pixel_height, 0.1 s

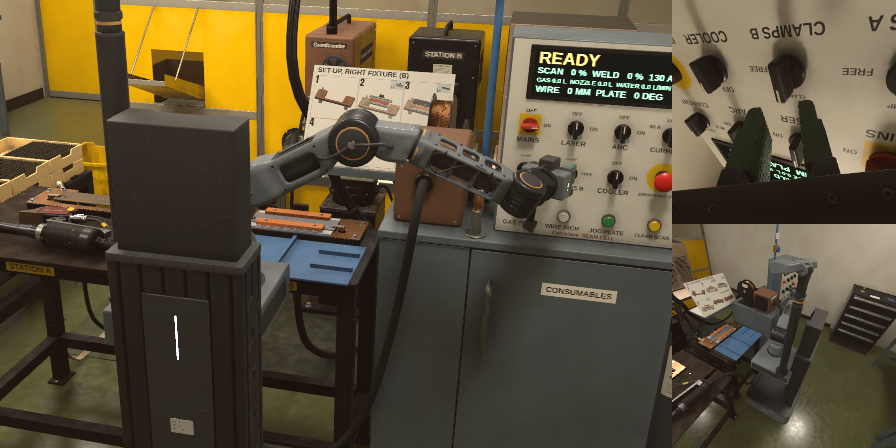R 487 515 1598, 62 0 78, -78 0 62, 26. Base. Camera 870, 1 37 93, 100 -2 0

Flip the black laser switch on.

R565150401500500500500 B500500500
